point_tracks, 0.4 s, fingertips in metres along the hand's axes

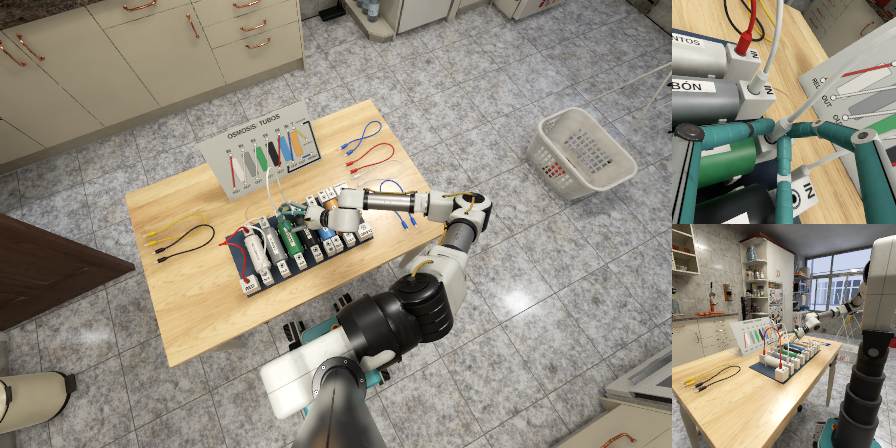R -203 -39 1127, -82 -10 57, 27 -93 23, 9, tips 0 -17 199, 7 5 198, -6 4 197. Base. Camera 1122, 0 -36 -93
0: (304.9, 215.2, 1.059)
1: (279.0, 216.0, 1.124)
2: (281.4, 208.9, 1.131)
3 thumb: (0.000, -0.017, 0.199)
4 index: (0.007, 0.005, 0.198)
5 middle: (-0.006, 0.004, 0.197)
base: (0.000, 0.000, 0.000)

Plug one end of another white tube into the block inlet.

0: (305.1, 214.8, 1.059)
1: (279.5, 215.5, 1.125)
2: (281.8, 208.8, 1.131)
3 thumb: (0.000, -0.018, 0.199)
4 index: (0.007, 0.006, 0.198)
5 middle: (-0.007, 0.004, 0.197)
